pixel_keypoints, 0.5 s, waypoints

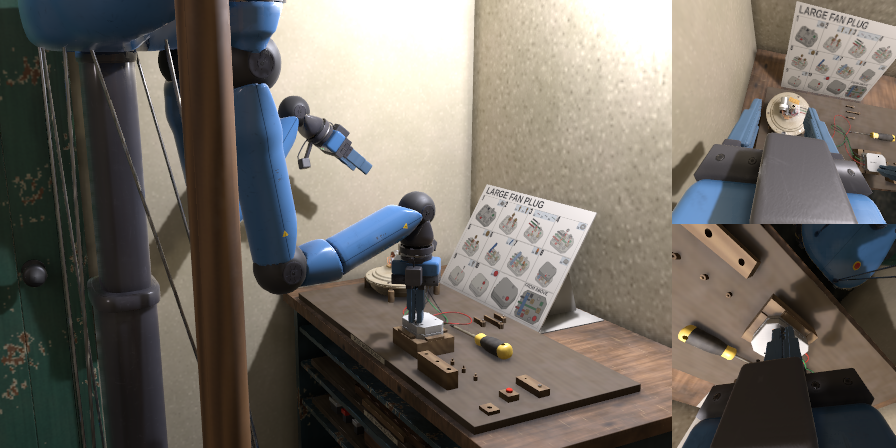R 165 189 1568, 2 97 23, -97 -4 24, 5. L 58 -147 1906, 71 54 45, 41 20 -89, 62. Base. Camera 638, -2 -97 -23

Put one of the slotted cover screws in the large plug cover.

R579553500583638499574634502 L488369500 B500500500
